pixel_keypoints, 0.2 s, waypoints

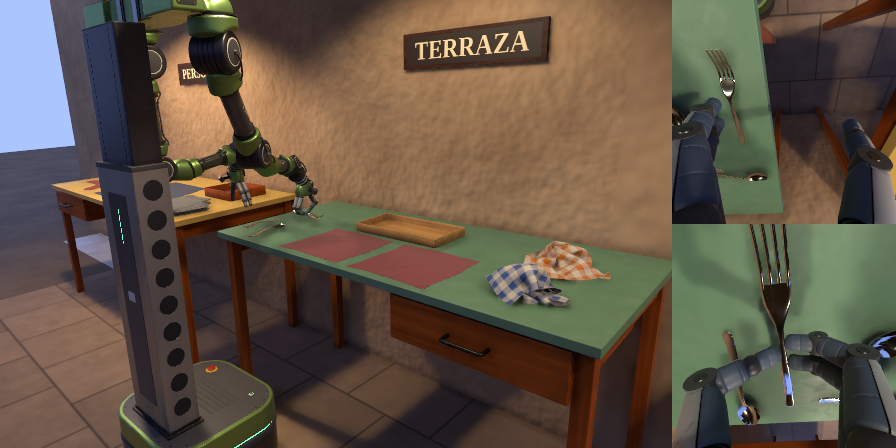R -130 -39 2154, 4 96 26, -70 22 -69, 4, tips 0 -11 128, 12 9 130, -12 10 130. L -421 -104 2179, 10 94 32, -60 -20 77, 126, tips 0 75 145, 12 -74 147, -12 -74 147. Base. Camera 1355, -4 -96 -26

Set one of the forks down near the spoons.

R468444500470483498468484502t500504498i500497498m500497498 L399424500 B500500500
